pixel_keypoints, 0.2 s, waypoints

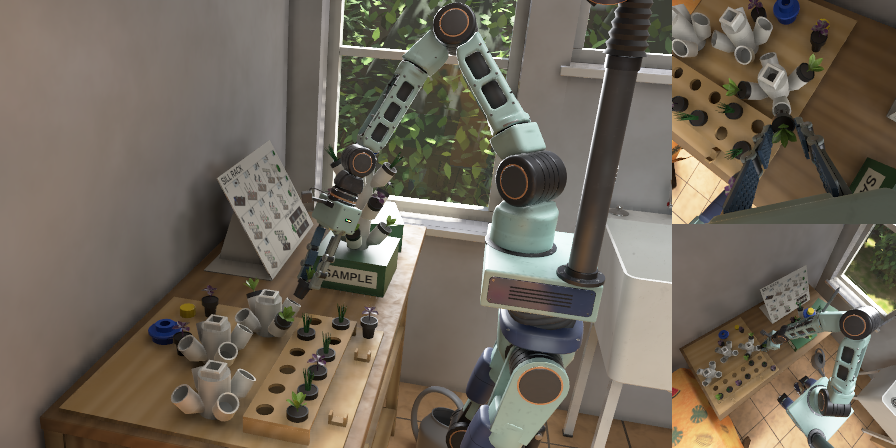R -56 117 1534, -38 92 13, -54 -33 78, 38. Base. Camera 790, 5 -93 -36

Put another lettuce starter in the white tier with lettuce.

R491513500478592502466579499 B500500500
